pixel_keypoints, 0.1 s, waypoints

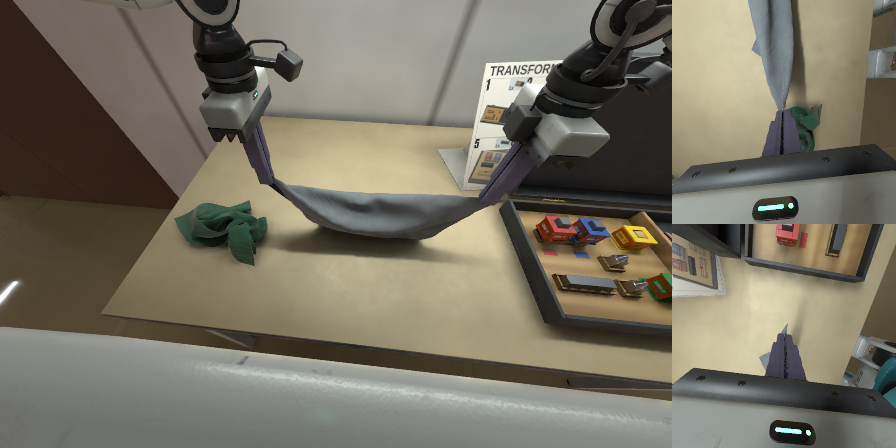R 284 -51 414, 0 58 81, -10 81 -58, 2. L -136 -94 437, 0 58 82, -10 81 -58, 2. Base. Head 6 54. Camera 1268, 0 -58 -81

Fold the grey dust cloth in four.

R692411519647482510649492518 L410375516428460516430450508 B500501500 E505498
